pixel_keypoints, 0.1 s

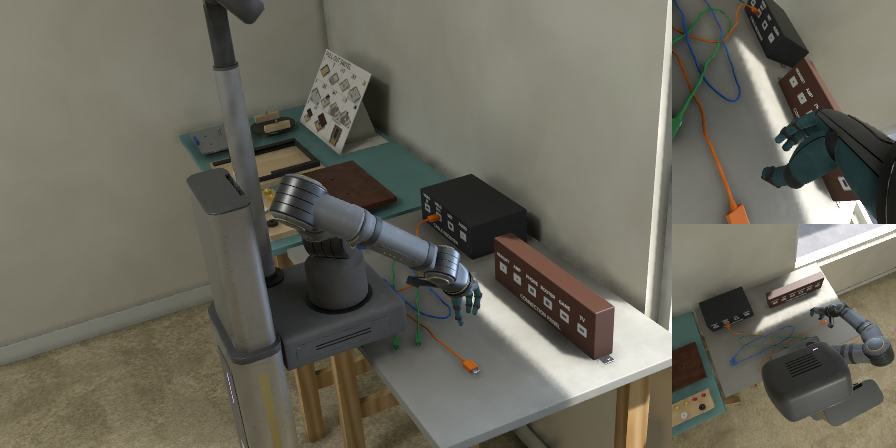R 278 194 1695, 12 87 47, 58 -45 68, 33, tips 13 17 105, 20 63 106, 5 62 105. Base. Camera 1080, -12 -88 -46

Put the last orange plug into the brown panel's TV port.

R625586479620666482634651477t500500500i500500500m500500500
